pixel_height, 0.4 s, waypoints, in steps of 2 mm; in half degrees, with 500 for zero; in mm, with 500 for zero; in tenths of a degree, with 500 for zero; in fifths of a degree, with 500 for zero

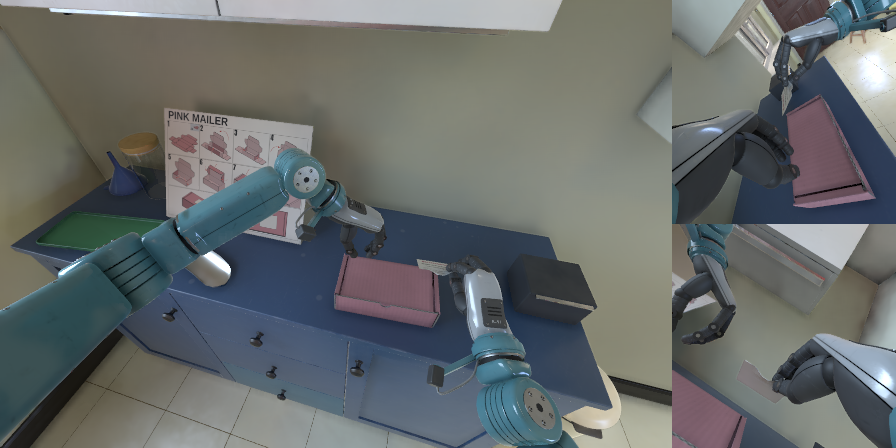R 217 424 310, -2 53 85, 12 -84 53, 0, tips 15 44 123, 21 53 125, 4 53 124. L 53 440 375, 3 100 1, -99 3 -14, 15, tips 15 -32 124, 21 -61 125, 4 -62 126. Base. Head 10 44. Camera 1362, 0 69 72, 100 0 0

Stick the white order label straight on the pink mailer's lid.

R414284448507499499501t505532481i498472484m501488493 L361251461500500500499t500500500i500500500m500500500
